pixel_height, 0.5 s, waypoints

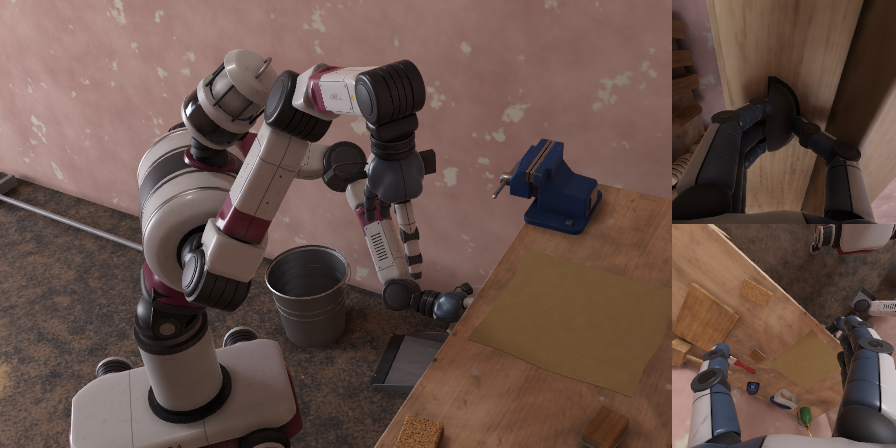R 22 717 942, 0 100 0, -24 0 97, 126, tips 0 -75 145, 23 74 147, 0 74 147, -23 74 147. L 229 1190 1231, 86 0 -51, 0 -100 0, 6, tips 0 15 142, 23 -8 143, 0 -8 143, -23 -8 143. Camera 1240, -6 59 81, 100 10 0

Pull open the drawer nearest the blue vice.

R398235524500500500500 L469316047500500501494t500480491i500504499m500505498r500503498
